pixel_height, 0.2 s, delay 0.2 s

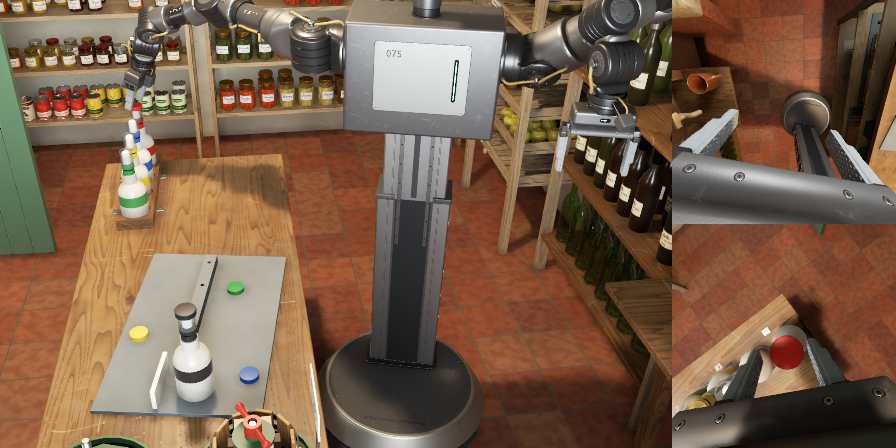R -612 942 2088, -33 94 10, 28 0 96, 57. L 492 683 1230, 0 100 0, -99 0 15, 110. Base. Camera 1187, 0 55 83, 100 -1 0

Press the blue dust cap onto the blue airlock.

R138102270500492499500 L591165504500500500500
